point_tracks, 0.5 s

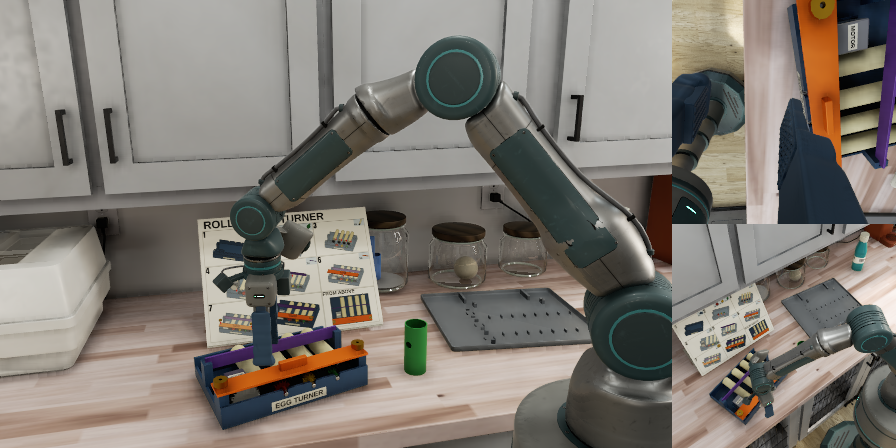R -123 210 970, 2 92 38, 0 -38 92, 60. Base. Camera 648, -2 -96 -26
0: (263.1, 280.1, 0.924)
1: (265.1, 351.4, 0.933)
2: (270.3, 325.9, 1.006)
base: (0.000, 0.000, 0.000)

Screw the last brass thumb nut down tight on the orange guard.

done
